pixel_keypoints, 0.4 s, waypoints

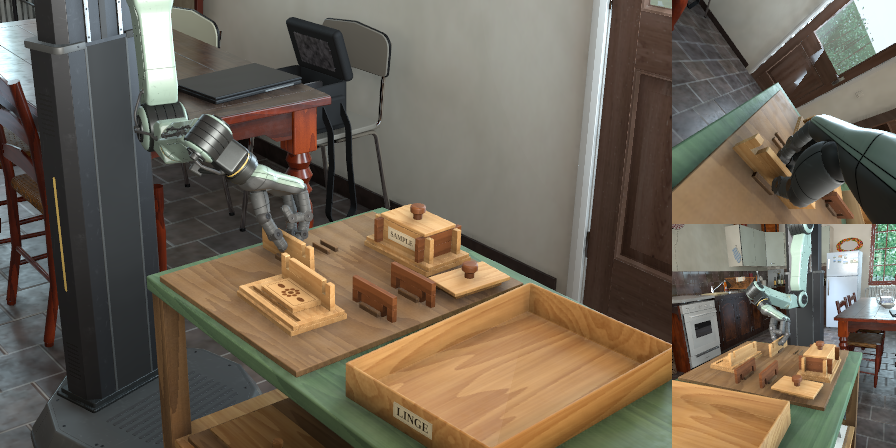R -92 30 2100, 24 96 16, 78 -29 56, 6, tips 19 41 149, 31 66 150, 8 66 150, -13 48 79. Base. Camera 913, 0 -92 -39

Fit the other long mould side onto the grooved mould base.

R436427499447520499456515498t503526490i497488495m499488494r500500494 B500500500
